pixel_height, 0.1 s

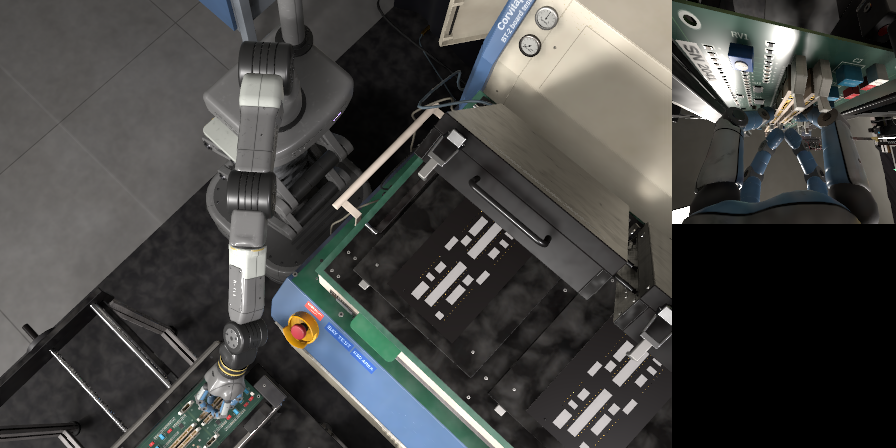R -258 1430 6, -37 71 -60, 36 -49 -80, 18, tips 0 -22 123, 22 0 123, 0 9 118, -9 0 118. Camera 1658, 0 96 28, 100 0 0

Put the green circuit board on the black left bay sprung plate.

R213407229500500500482t500524486i468500478m500484488r516500489
